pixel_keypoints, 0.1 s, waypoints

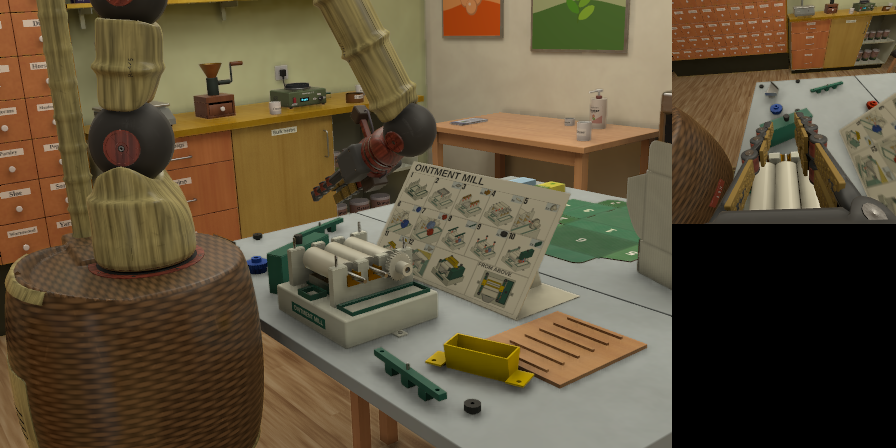R -12 -61 1375, -45 30 84, 84 -18 52, 33. Base. Camera 1254, -6 -96 -28

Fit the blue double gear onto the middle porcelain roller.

R469381581442447566464442564 B501500500
